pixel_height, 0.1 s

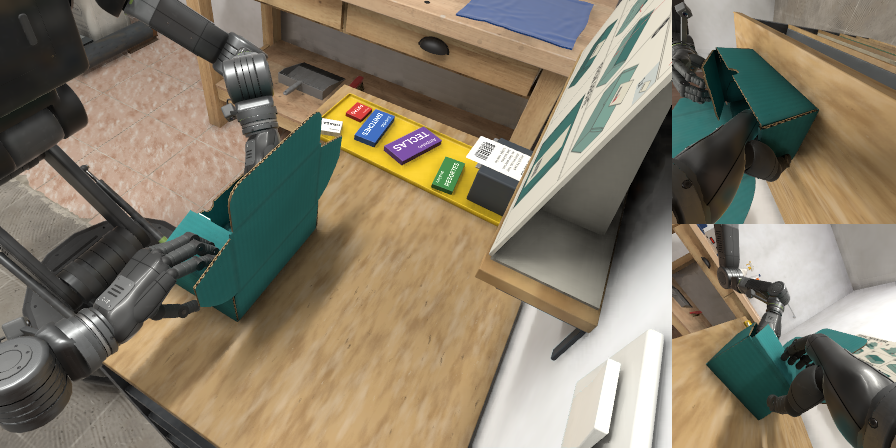R -156 529 325, 60 68 43, 19 -65 74, 59, tips 15 10 124, 21 84 125, 4 85 125, -13 84 121, -27 85 109. L -36 583 512, 69 70 -18, 48 -26 84, 5, tips 11 -39 122, 21 -59 124, 5 -58 124, -12 -57 120, -28 -58 108. Base. Camera 611, 5 77 63, 100 -7 0

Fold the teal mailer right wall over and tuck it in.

R204271079488501493475t501523497i500488499m500494500r500496500l500496500 L293210014504499501495t507473488i499515494m500507497r500500500l500499500 B500500500
